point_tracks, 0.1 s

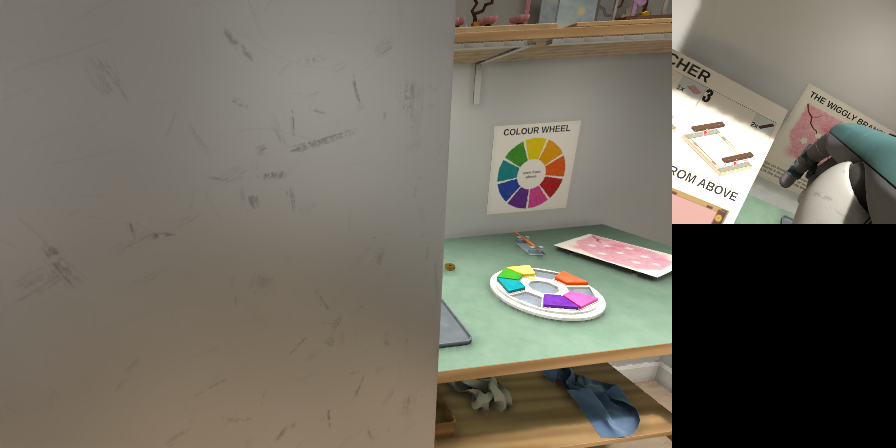R -218 -53 730, -14 82 55, 12 -53 84, 35, tips 15 12 125, 15 81 125, 7 44 74. Base. Camera 406, -6 -95 -31
0: (243.3, 153.3, 0.664)
1: (240.0, 206.3, 0.706)
2: (248.5, 195.5, 0.753)
3: (0.015, 0.012, 0.125)
4: (0.015, 0.081, 0.125)
5: (0.007, 0.044, 0.074)
base: (0.000, 0.000, 0.000)

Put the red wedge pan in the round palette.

0: (243.6, 153.2, 0.664)
1: (240.2, 206.3, 0.706)
2: (248.6, 195.5, 0.752)
base: (0.000, 0.000, -0.125)
